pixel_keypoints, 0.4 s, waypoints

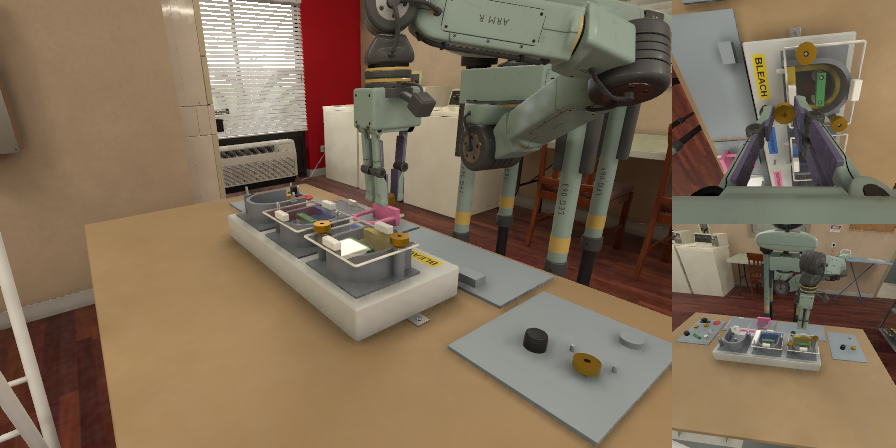R 77 -52 578, 3 94 34, -87 19 -45, 24. Base. Camera 309, -3 -94 -34

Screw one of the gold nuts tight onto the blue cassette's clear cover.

R504325577512435577500442568 B500500500
